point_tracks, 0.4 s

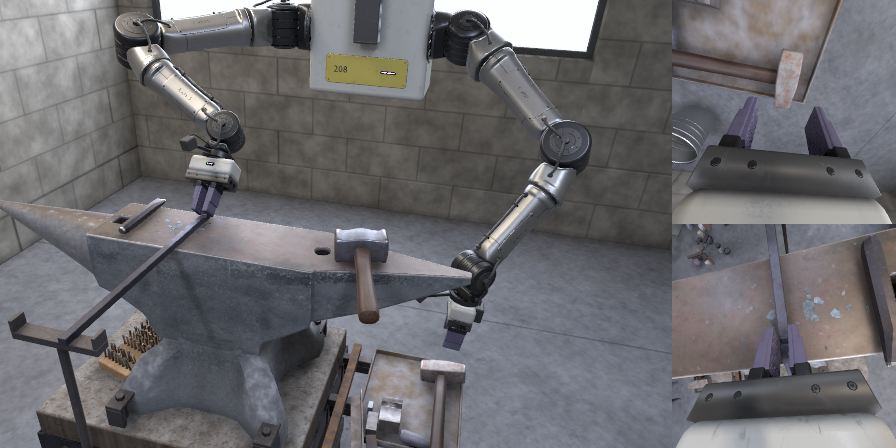R -270 -33 1074, -21 94 -29, -97 -15 21, 14. L 269 255 1215, -16 88 46, 21 -42 88, 60. Base. Camera 914, 4 -89 -45
0: (218.5, 153.9, 1.109)
1: (210.3, 207.9, 1.071)
2: (195.2, 205.6, 1.078)
10: (465.4, 290.9, 1.160)
11: (451.6, 323.2, 1.250)
12: (451.2, 344.2, 1.180)
base: (0.000, 0.000, 0.000)

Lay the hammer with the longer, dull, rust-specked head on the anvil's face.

0: (218.5, 154.1, 1.109)
1: (207.3, 207.5, 1.072)
2: (198.2, 206.1, 1.076)
10: (464.0, 301.2, 1.176)
11: (451.4, 332.8, 1.265)
12: (450.5, 353.9, 1.195)
